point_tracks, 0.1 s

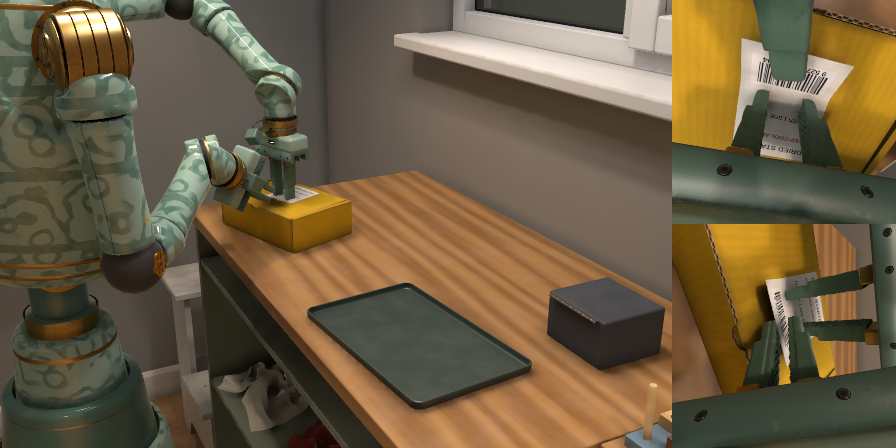R -138 -61 1623, 44 25 87, 40 -91 6, 10. L -105 -66 1664, 2 94 35, -68 -24 70, 28. Base. Camera 605, -3 -94 -35
0: (231.6, 173.5, 1.520)
1: (261.8, 198.6, 1.623)
2: (268.0, 184.8, 1.624)
10: (279.8, 132.2, 1.622)
11: (275.3, 187.7, 1.681)
12: (290.2, 192.8, 1.647)
base: (0.000, 0.000, 0.000)

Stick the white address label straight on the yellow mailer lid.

0: (229.7, 171.0, 1.502)
1: (259.3, 198.3, 1.605)
2: (266.6, 182.4, 1.607)
10: (279.6, 136.2, 1.624)
11: (274.6, 191.6, 1.682)
12: (289.6, 196.8, 1.649)
